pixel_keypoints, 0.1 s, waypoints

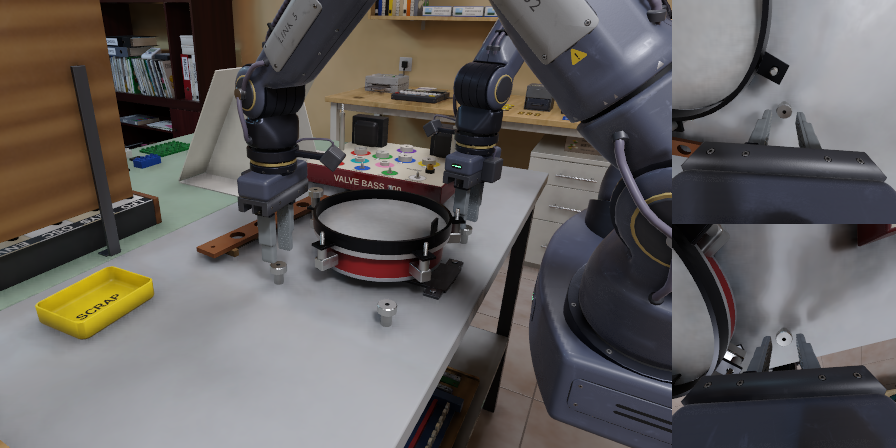R 228 -11 829, -1 91 41, 67 -30 68, 35. L -85 34 691, -1 92 40, -42 36 -83, 34. Base. Camera 369, 1 -91 -40

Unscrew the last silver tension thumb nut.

R637369489619476492638465486 L436391487422520494457504480 B500500500
